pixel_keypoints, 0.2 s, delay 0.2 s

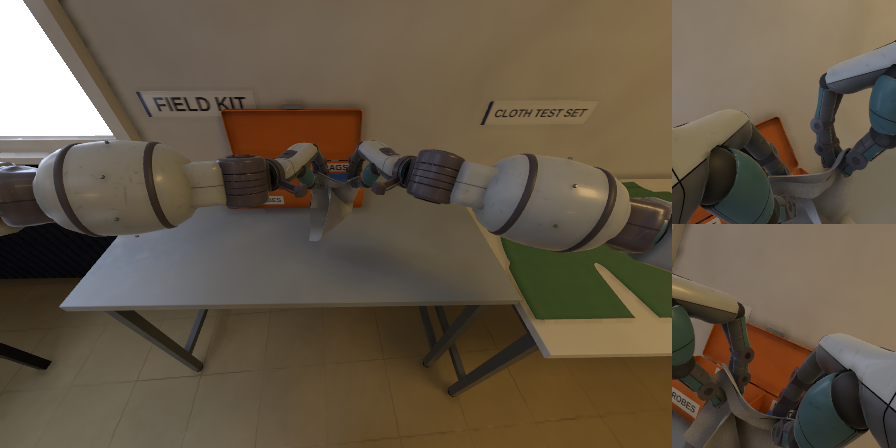R 49 -120 645, -37 32 87, -23 -94 25, 0, tips 21 49 152, 29 69 154, 6 69 153. L -40 -115 646, 36 31 88, -20 95 -25, 0, tips 22 -50 153, 30 -70 154, 6 -70 154. Base. Head 0 45. Camera 1447, 0 -71 -71

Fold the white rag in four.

R541377504518424502516415502t503518493i500488495m500494498 L463382503483427501485417502t502480492i499514494m500507497 B500500500
